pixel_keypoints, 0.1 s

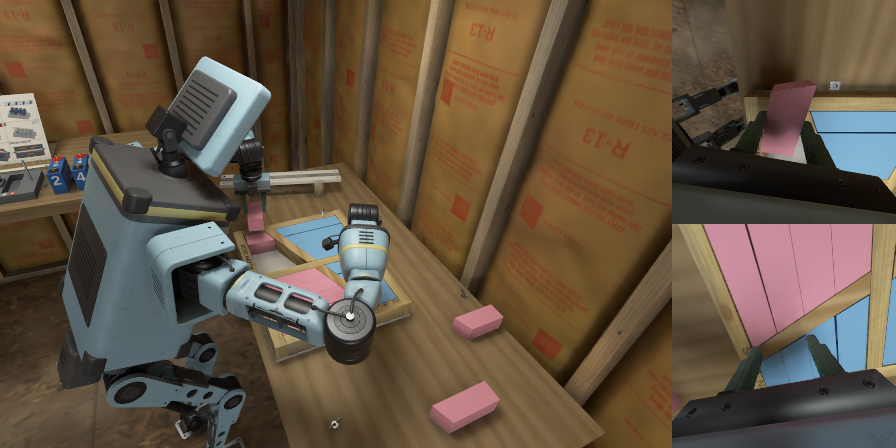R 53 153 1042, -6 81 58, -40 -56 73, 63. L -269 -51 1243, -4 80 59, 98 -8 18, 49. Base. Camera 843, 4 -81 -59

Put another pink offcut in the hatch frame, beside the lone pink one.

R524544468527610469513579471 L417435483429485475412481491 B500500500
